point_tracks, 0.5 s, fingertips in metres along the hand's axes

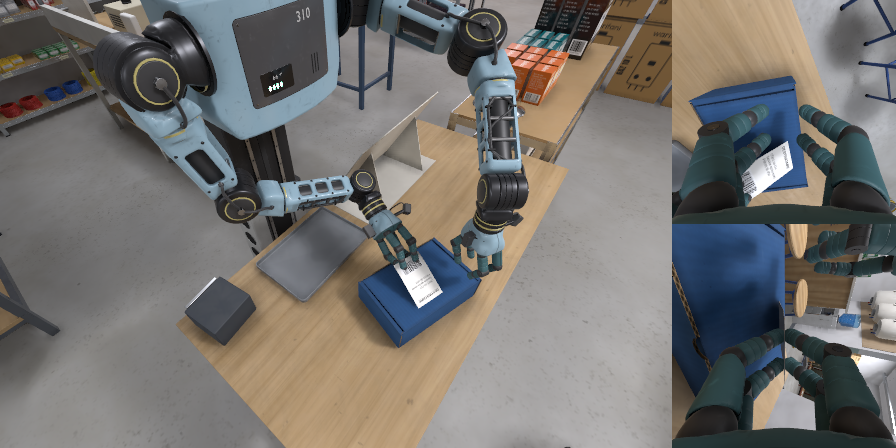R 171 90 760, 50 84 -20, 18 -33 -93, 0, tips 19 -6 130, 19 7 130, -19 6 131, -19 -6 130. L 314 92 732, 7 69 72, 37 66 -66, 30, tips 19 23 131, 19 -23 131, -19 -23 131, -19 23 131. Base. Camera 1566, -6 -67 -74
0: (379.5, 218.5, 0.784)
1: (404.4, 261.2, 0.769)
2: (407.7, 259.3, 0.751)
3 thumb: (0.019, -0.006, 0.130)
4 index: (0.019, 0.007, 0.130)
5 middle: (-0.019, 0.006, 0.131)
6 ring: (-0.019, -0.006, 0.130)
10: (484.9, 227.9, 0.645)
11: (477.9, 271.0, 0.715)
12: (463.7, 255.0, 0.748)
13 thumb: (0.019, 0.023, 0.131)
14 index: (0.019, -0.023, 0.131)
15 middle: (-0.019, -0.023, 0.131)
16 ring: (-0.019, 0.023, 0.131)
base: (0.000, 0.000, 0.000)

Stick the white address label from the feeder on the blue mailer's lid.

0: (378.1, 220.3, 0.795)
1: (400.8, 262.9, 0.790)
2: (404.2, 261.7, 0.771)
3 thumb: (0.019, -0.002, 0.128)
4 index: (0.019, -0.001, 0.127)
5 middle: (-0.019, -0.004, 0.126)
6 ring: (-0.019, 0.002, 0.127)
10: (463.4, 240.1, 0.636)
11: (455.9, 279.0, 0.714)
12: (445.5, 267.7, 0.735)
13 thumb: (0.019, 0.015, 0.131)
14 index: (0.019, -0.014, 0.131)
15 middle: (-0.019, -0.015, 0.131)
16 ring: (-0.019, 0.015, 0.131)
